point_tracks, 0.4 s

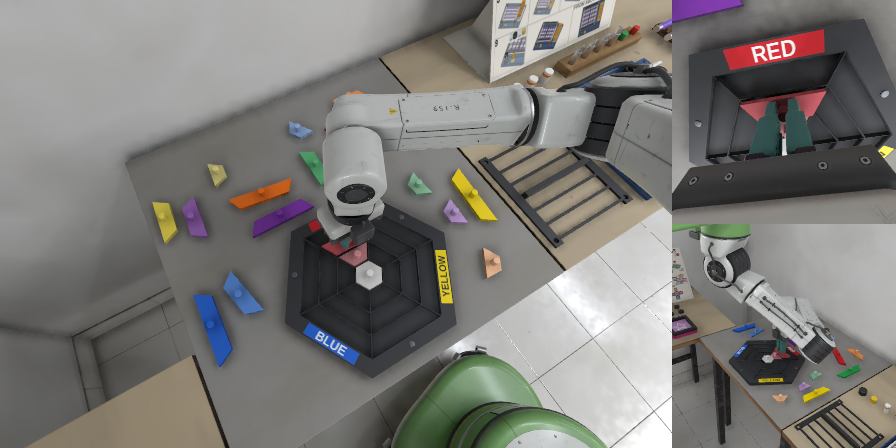R 23 24 609, 0 41 91, 87 -46 20, 12. Base. Head -45 66. Camera 607, 0 -41 -91
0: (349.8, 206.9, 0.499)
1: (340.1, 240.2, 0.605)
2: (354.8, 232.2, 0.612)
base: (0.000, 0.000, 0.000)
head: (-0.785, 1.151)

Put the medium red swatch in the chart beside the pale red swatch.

0: (349.7, 209.4, 0.507)
1: (337.0, 243.5, 0.612)
2: (357.5, 232.4, 0.621)
